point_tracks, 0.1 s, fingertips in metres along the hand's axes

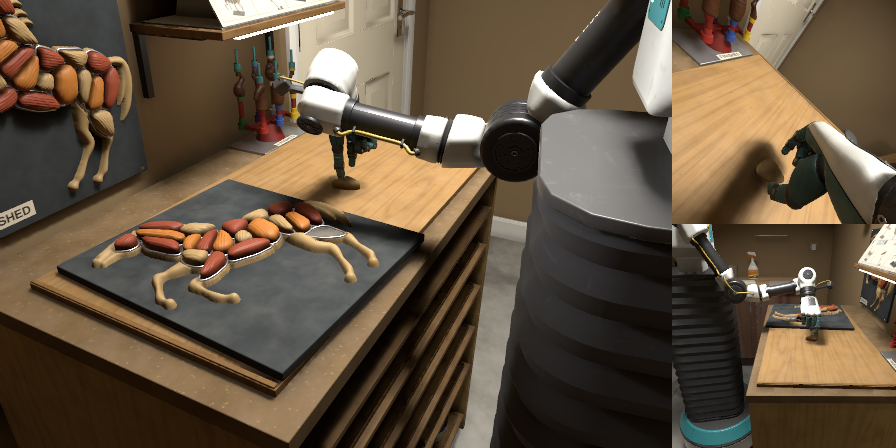R 21 -112 1082, 1 88 47, 37 -44 82, 28, tips 15 17 125, 15 77 126, 6 43 74, -10 40 66, -21 39 60. Base. Camera 471, -1 -88 -47
0: (345.4, 103.6, 1.025)
1: (341.1, 169.3, 1.062)
2: (350.1, 160.3, 1.102)
3 thumb: (0.015, 0.017, 0.125)
4 index: (0.015, 0.077, 0.126)
5 middle: (0.006, 0.043, 0.074)
6 ring: (-0.010, 0.040, 0.066)
7 little: (-0.021, 0.039, 0.060)
base: (0.000, 0.000, 0.000)

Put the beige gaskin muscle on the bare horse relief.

0: (345.3, 104.7, 1.026)
1: (340.8, 170.3, 1.063)
2: (350.2, 161.2, 1.103)
3 thumb: (0.015, 0.016, 0.125)
4 index: (0.016, 0.078, 0.126)
5 middle: (0.006, 0.044, 0.075)
6 ring: (-0.010, 0.040, 0.067)
7 little: (-0.021, 0.039, 0.059)
